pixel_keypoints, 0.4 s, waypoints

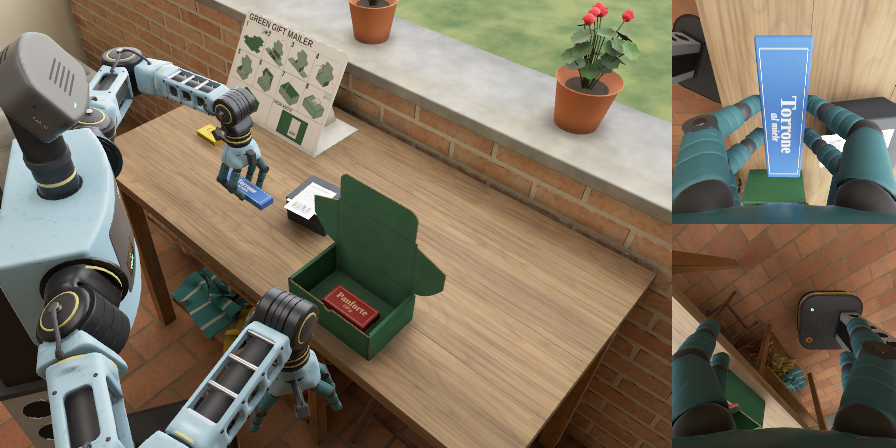R -68 287 951, 0 73 68, -96 19 -21, 112, tips 19 -66 131, 19 66 131, -19 66 131, -19 -66 131. L -215 -88 1412, 0 72 69, 69 -50 52, 33, tips 19 24 130, 19 -25 131, -19 -25 130, -19 25 131. Base. Camera 1045, 0 -72 -69

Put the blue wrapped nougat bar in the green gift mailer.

R453704500496752500416783500t500500500i500500500m500500500r500500500 L442444419452500422440513426t500478492i500534485m500533485r500467485 B500500500
